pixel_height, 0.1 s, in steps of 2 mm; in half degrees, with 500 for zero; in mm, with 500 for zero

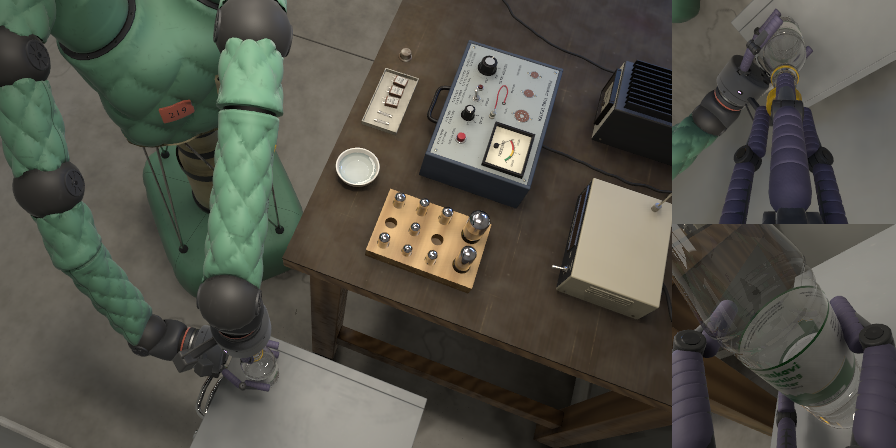R -88 1113 232, 98 6 -19, -19 0 -98, 81. L -113 944 224, 0 100 0, 86 0 -50, 30. Camera 1817, 3 90 43, 100 -3 0

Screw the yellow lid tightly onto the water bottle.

R272361351500500500490 L250344436500500500471
